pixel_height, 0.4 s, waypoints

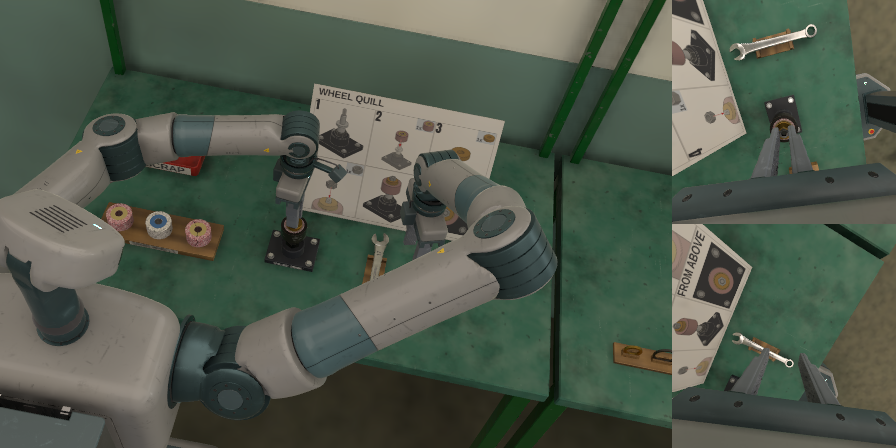R 260 1262 834, 0 100 0, 14 0 -99, 54. L 20 1307 940, 0 100 0, -28 0 -96, 16. Base. Camera 1442, 7 81 58, 100 -8 0

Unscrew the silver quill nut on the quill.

R413252180 L294217135500500500514 B500500500
